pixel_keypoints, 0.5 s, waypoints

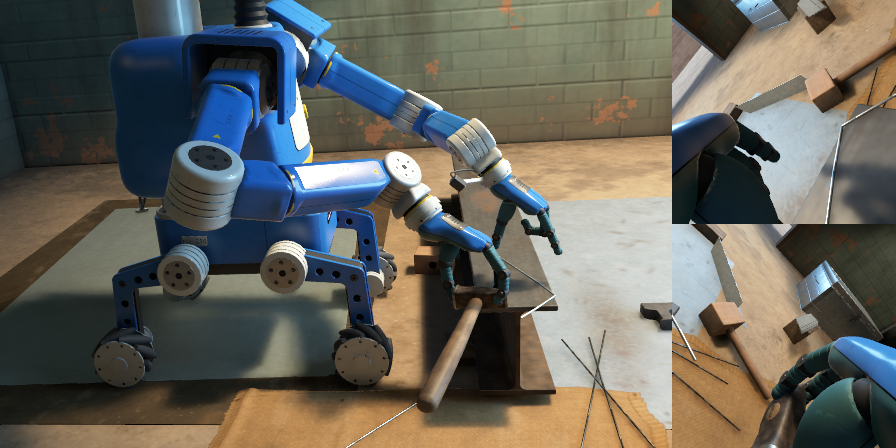R 220 110 1158, 16 97 18, 87 -5 -49, 56, tips 14 13 124, 24 78 125, -2 90 126. L 360 42 1373, 11 92 36, -88 -8 47, 72, tips 15 12 123, 15 -106 124, 7 -44 74. Base. Camera 784, -8 -94 -33

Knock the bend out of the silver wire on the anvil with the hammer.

R626491500617600496654599503t504536491i496480496m506483497 L694444486673524495712543480t500500500i500500500m500500500 B500500500
